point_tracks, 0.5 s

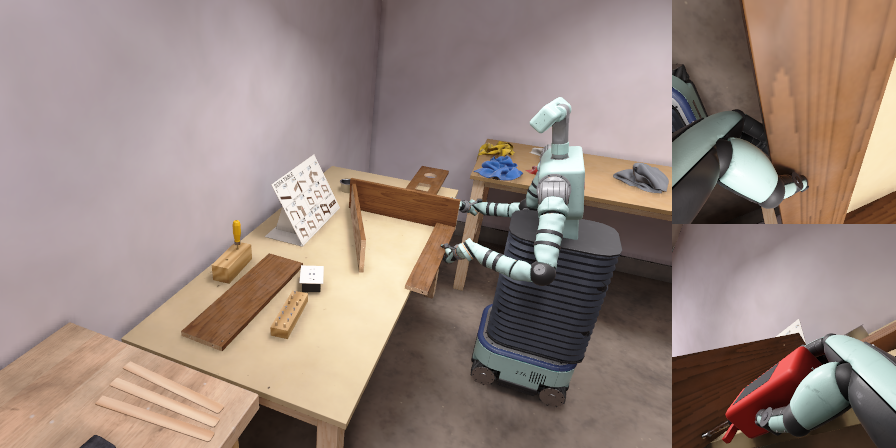R 592 -88 2413, -45 38 -81, -78 -60 16, 37, tips 12 16 105, 17 68 106, 3 65 105. L 466 111 2067, -29 -45 84, 1 -88 -47, 12, tips 14 -25 104, 18 -49 105, 7 -50 105. Base. Camera 1787, 4 -88 -47
0: (456.3, 197.8, 2.510)
1: (455.2, 209.1, 2.408)
2: (446.0, 202.4, 2.417)
3: (0.012, 0.016, 0.105)
4: (0.017, 0.068, 0.106)
5: (0.003, 0.065, 0.105)
10: (455.2, 262.5, 1.965)
11: (441.8, 245.0, 2.059)
12: (440.9, 251.4, 2.074)
13: (0.014, -0.025, 0.104)
14: (0.018, -0.049, 0.105)
15: (0.007, -0.050, 0.105)
base: (0.000, 0.000, 0.000)

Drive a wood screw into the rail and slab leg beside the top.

0: (455.8, 198.8, 2.500)
1: (453.6, 209.2, 2.399)
2: (446.7, 204.3, 2.406)
3: (0.015, 0.042, 0.097)
4: (0.017, 0.061, 0.106)
5: (0.004, 0.053, 0.103)
10: (455.2, 262.6, 1.970)
11: (441.7, 246.5, 2.067)
12: (441.2, 250.4, 2.076)
13: (0.022, -0.067, 0.077)
14: (0.016, -0.021, 0.089)
15: (0.004, -0.036, 0.097)
